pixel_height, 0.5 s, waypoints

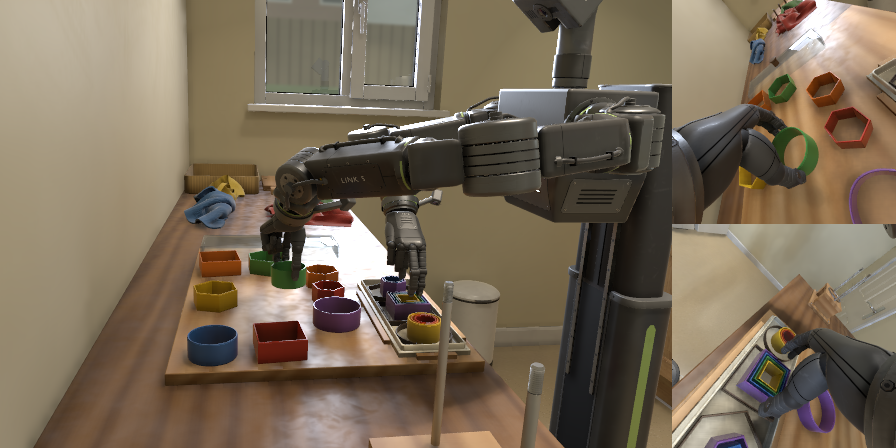R 136 306 918, -3 100 1, 14 1 -99, 71, tips 12 -3 105, 20 81 105, 5 81 105, -8 34 52, -18 34 46. L -71 297 939, 0 100 0, 41 0 -91, 55, tips 13 -6 105, 20 -74 105, 5 -73 105, -8 -35 49, -18 -34 44. Base. Camera 388, 1 22 97, 100 -4 0

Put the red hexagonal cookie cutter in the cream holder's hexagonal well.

R373256095500519499490t501505500i500497501m500496500r500500502l501499504 L355273104500500499485t501487500i500506500m500507499r500499499l500500500 B500500499
